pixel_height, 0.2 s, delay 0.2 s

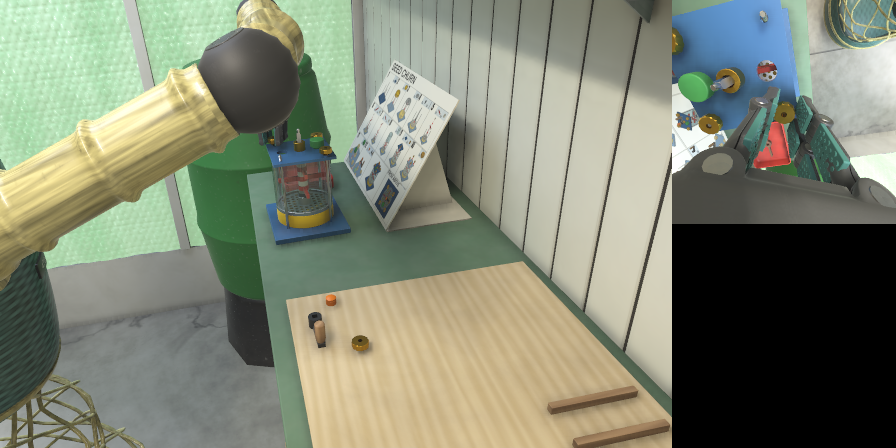R -156 360 1093, 0 100 0, -97 0 25, 22. Base. Camera 555, -3 47 88, 100 6 0

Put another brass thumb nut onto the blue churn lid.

R272133194500533500491 B500500500
